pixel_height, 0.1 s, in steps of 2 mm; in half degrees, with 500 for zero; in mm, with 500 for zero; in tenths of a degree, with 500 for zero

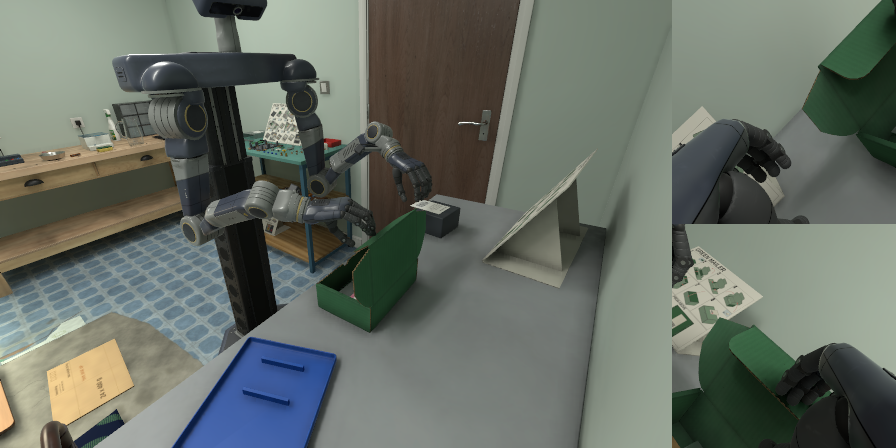R 40 348 642, 62 78 -9, 77 -62 -10, 42, tips 15 16 124, 21 75 126, 4 72 124, -13 81 122, -28 80 110. L 202 347 857, 18 94 -30, -46 35 82, 47, tips 15 -16 124, 21 -78 125, 4 -78 126, -12 -78 121, -27 -80 109. Base. Camera 1305, -2 44 90, 100 5 0

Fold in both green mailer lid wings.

R358227487500500501504t500501500i500502500m500505501r500497500l500500500 L410196479500500500499t500500500i500500500m500500500r500500500l500500500 B500500500
